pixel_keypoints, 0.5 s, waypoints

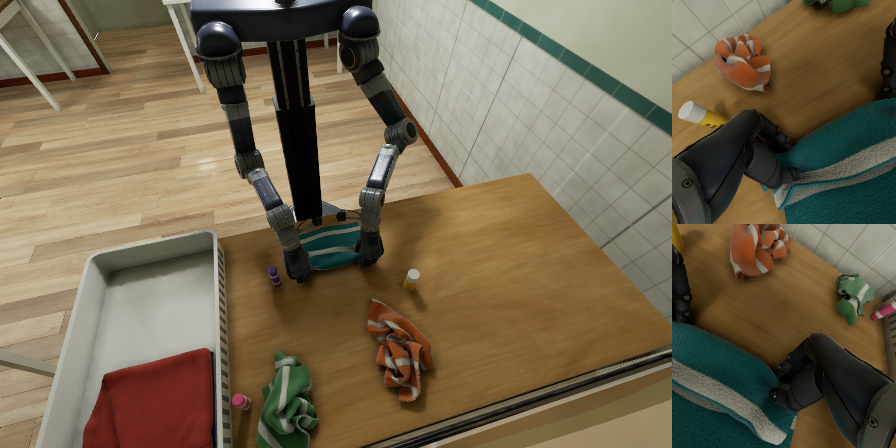R -93 160 1019, 14 41 90, 26 86 -43, 14, tips 16 19 125, 21 47 125, 4 50 125, -13 56 121, -28 53 109. L 84 121 1048, -20 48 85, -25 -87 42, 25, tips 15 -15 125, 21 -54 126, 4 -55 126, -13 -51 122, -28 -51 109. Base. Camera 1733, -1 -59 -80

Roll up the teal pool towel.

R464554501472565498473573504t503539488i498484492m501492495r500491500l500495500 L533531501522546496524557504t502472494i498514495m500510497r500504500l500502500 B500500500
